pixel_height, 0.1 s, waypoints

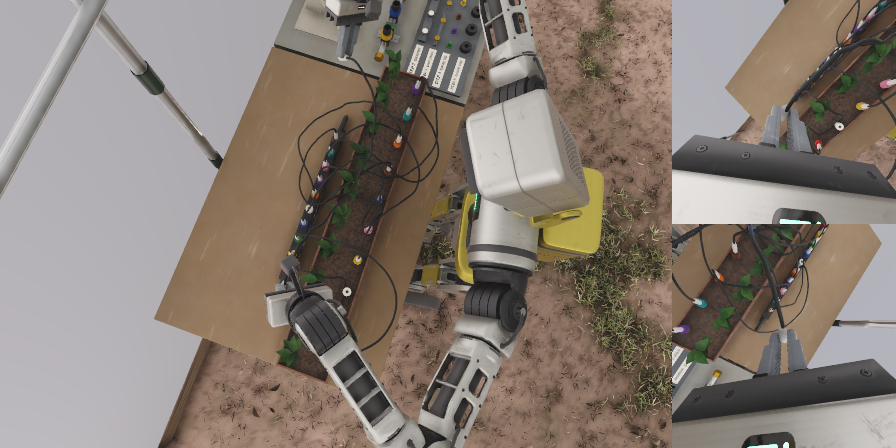R 20 777 558, -17 89 -41, -83 -36 -43, 11. L -101 775 27, -38 88 30, 92 33 19, 11. Base. Camera 1135, 0 98 20, 100 0 0

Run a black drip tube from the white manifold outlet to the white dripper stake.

R344050358500500500490 L284288361499500500489 B485499562
